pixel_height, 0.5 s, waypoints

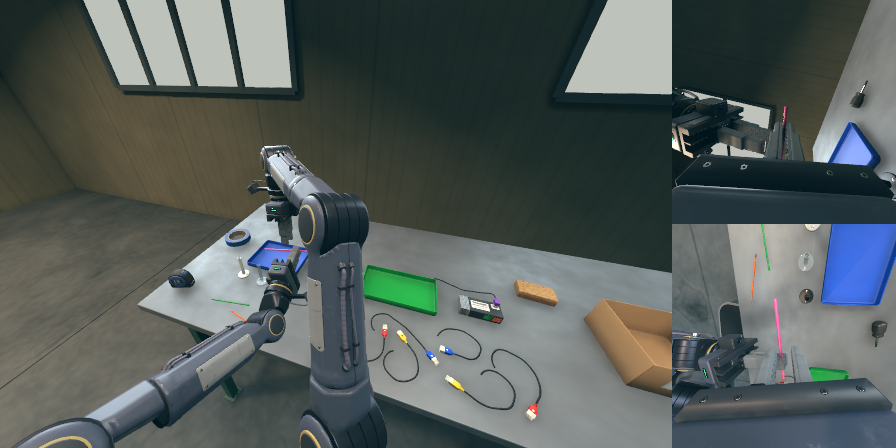R -144 402 547, 2 99 -16, 21 15 96, 20. L -116 436 524, 18 -15 97, 13 98 13, 4. Camera 659, 0 54 84, 100 0 0

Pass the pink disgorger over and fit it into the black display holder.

R285219278517514535519 L289245229498497472496
